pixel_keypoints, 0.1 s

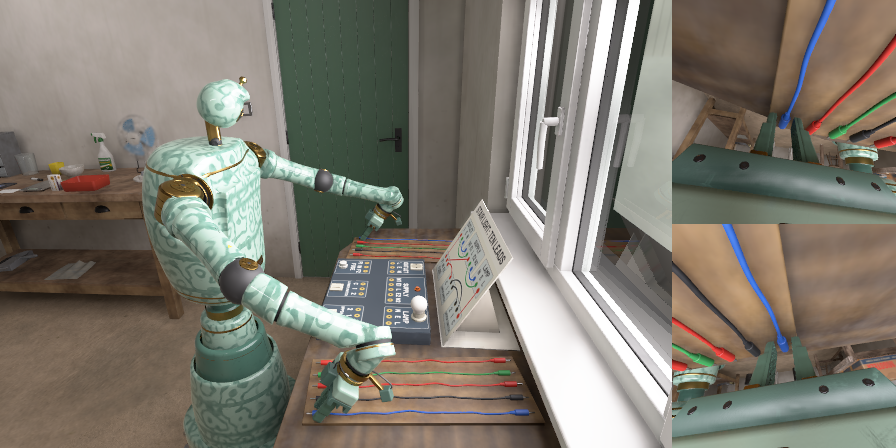R -35 399 876, -52 78 35, -5 38 -93, 22. L 118 51 1716, -51 75 42, -20 37 -90, 21. Base. Camera 717, -7 -93 -37

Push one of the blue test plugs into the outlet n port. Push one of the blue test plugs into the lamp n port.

R513721500484770489483781513 L543484500527519506528516495 B500500500
